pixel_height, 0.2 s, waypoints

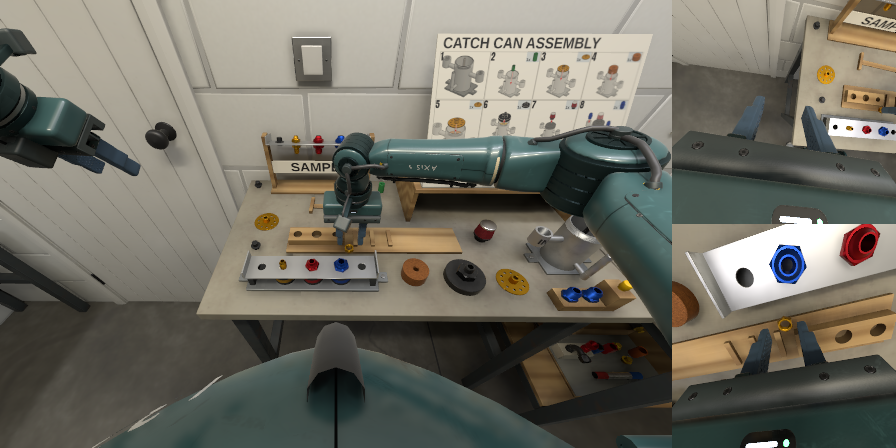R 32 423 366, 1 100 1, -100 1 2, 35. L -347 211 332, 4 87 49, 100 1 -10, 50. Base. Head 0 46. Camera 474, 0 72 70, 100 0 0

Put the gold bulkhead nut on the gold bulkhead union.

R348238051499500501500 L111165263 B499500500 E499500
